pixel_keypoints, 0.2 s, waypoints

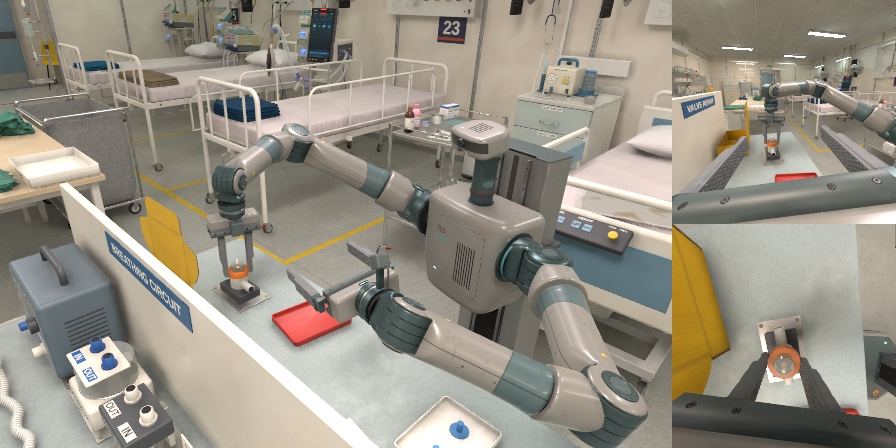R -268 123 1269, -1 90 44, 90 -18 39, 55. L -26 74 925, -51 -32 80, 85 -35 40, 128. Base. Camera 755, 1 -90 -44

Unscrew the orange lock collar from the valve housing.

R398509501394575493410559509 L519592500517533500454576500 B500500500
